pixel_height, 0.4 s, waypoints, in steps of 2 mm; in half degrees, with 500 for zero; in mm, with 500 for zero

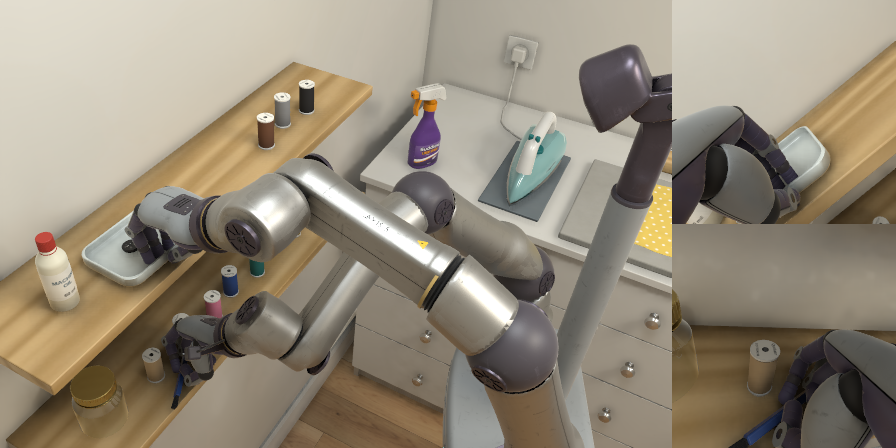R -222 914 667, -34 92 -20, -52 -1 85, 0, tips 17 46 108, 24 60 117, 5 32 82, -11 28 75. L -202 633 666, -28 94 20, 76 34 -56, 1, tips 17 -44 136, 23 -62 138, 6 -60 138, -13 -61 134. Camera 1892, 2 66 75, 100 -3 0

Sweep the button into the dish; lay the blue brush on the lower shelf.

R179375489500500500505t500484507i501509497m500506520r500503513 L169247631500500500512t500507500i501493500m500492500r499491500
